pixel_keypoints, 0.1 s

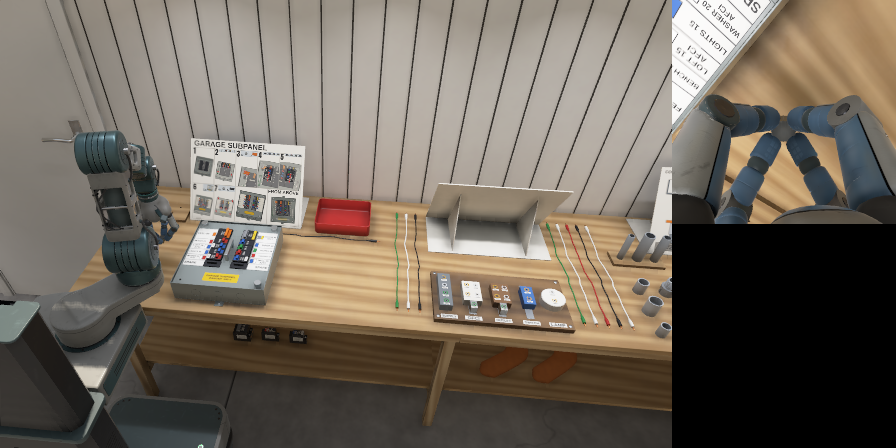R -565 39 1518, -1 76 65, -99 -7 8, 16, tips 0 -18 156, 18 0 156, 0 17 156, -18 0 157. Base. Camera 1939, 1 -76 -65

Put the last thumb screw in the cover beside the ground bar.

R320483483332526485325527481t500506497i486501493m500488494r513501494 B500500500
